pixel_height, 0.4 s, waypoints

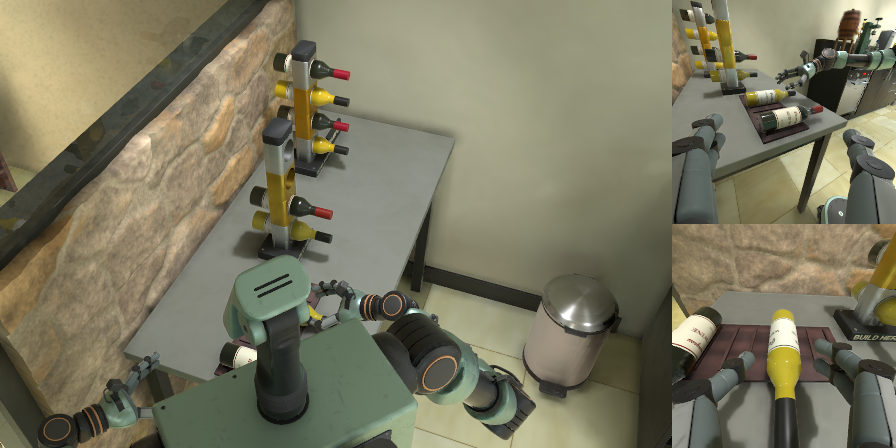R -57 1239 995, -84 40 36, 35 -10 93, 65, tips 0 -41 146, 12 40 147, -12 40 146. L -349 1193 750, 76 19 63, 64 -1 -77, 126, tips 0 75 145, 12 -74 147, -12 -74 147. Base. Camera 1327, 0 70 72, 100 0 0

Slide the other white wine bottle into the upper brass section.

R308308065500500500499t500500500i500500500m500500500 L169383134500499500500 B500500500
